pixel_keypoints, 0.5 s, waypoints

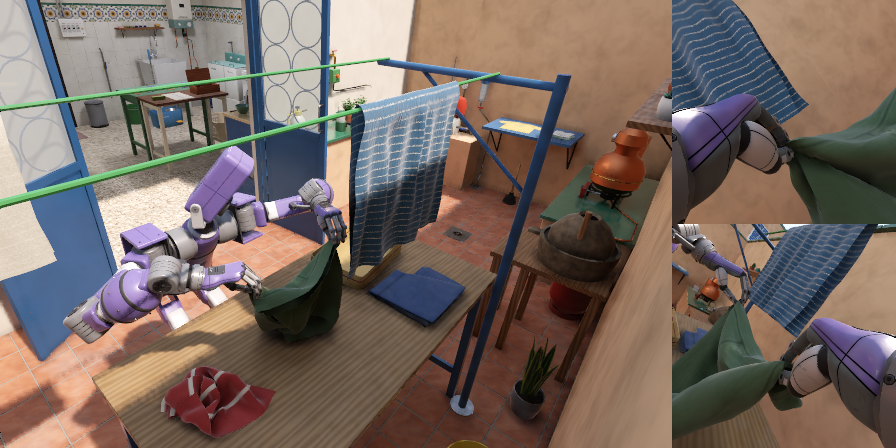R -217 176 1022, 55 64 53, 80 -59 -11, 0, tips 15 49 120, 21 59 126, 2 55 125, -12 51 122. L -6 55 1205, 28 95 -13, -36 23 91, 0, tips 18 -45 121, 21 -59 126, 5 -53 124, -13 -51 121. Base. Camera 995, 4 -87 -50

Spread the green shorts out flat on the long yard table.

R371522474407559479413552478t505527484i499473487m502489494r500501500 L481432500490486483492482483t503469481i499526487m500509495r500500500
